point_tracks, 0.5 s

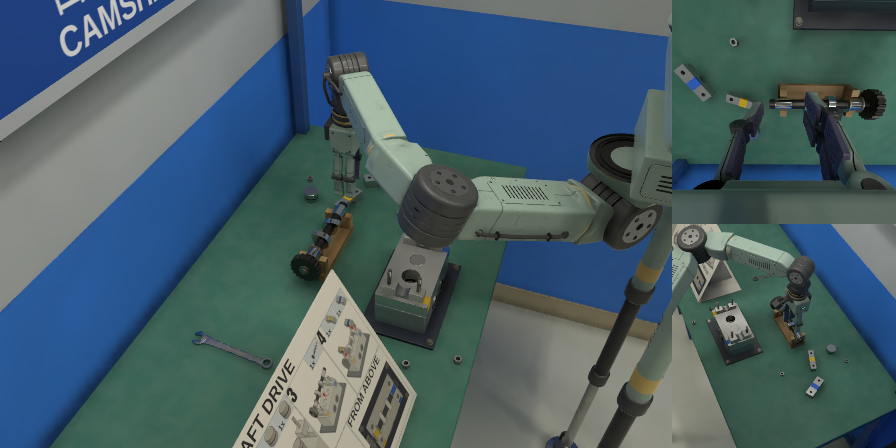R 30 -92 1283, 4 75 66, -37 63 -69, 52. Base. Camera 945, -3 -74 -67
0: (348.1, 130.2, 1.203)
1: (355.3, 169.1, 1.307)
2: (343.3, 189.1, 1.258)
base: (0.000, 0.000, 0.000)

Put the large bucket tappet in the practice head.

0: (314.1, 121.5, 1.302)
1: (322.8, 158.2, 1.407)
2: (310.4, 176.3, 1.357)
